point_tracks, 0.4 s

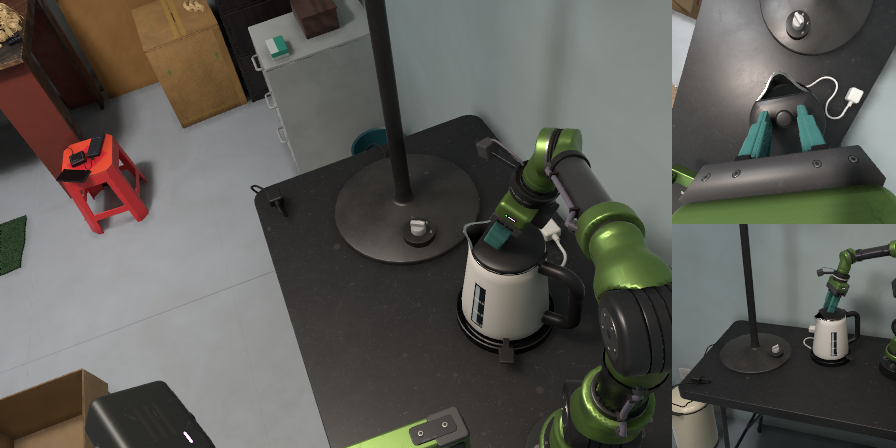R 268 10 950, -9 47 88, 61 -67 42, 37. Camera 1012, -19 -64 -75
0: (528.9, 190.6, 0.844)
1: (492.1, 241.2, 0.938)
2: (509.5, 217.3, 0.962)

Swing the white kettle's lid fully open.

0: (529.3, 190.9, 0.845)
1: (493.0, 240.8, 0.939)
2: (509.5, 218.1, 0.962)
